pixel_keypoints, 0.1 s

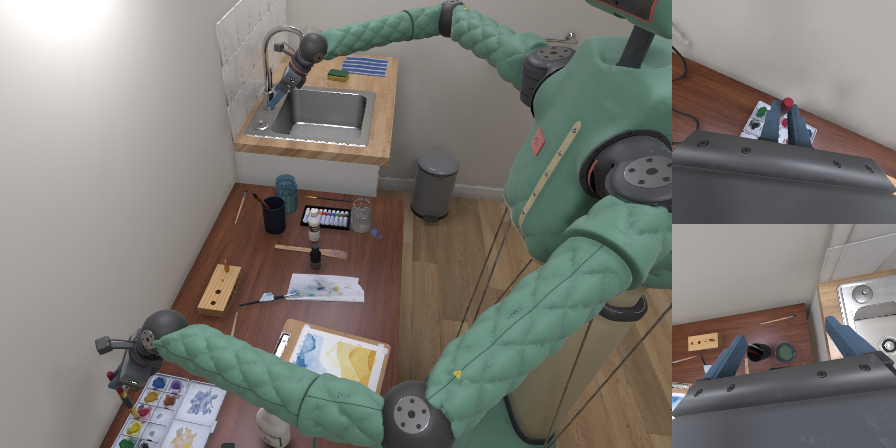R -201 -426 1521, -63 55 55, 8 -66 75, 109. L -469 332 978, -67 59 45, -8 -66 75, 12. Base. Camera 1130, 2 -75 -66

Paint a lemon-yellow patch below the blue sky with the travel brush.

R460269499 L326676491302708492299720501 B500500500
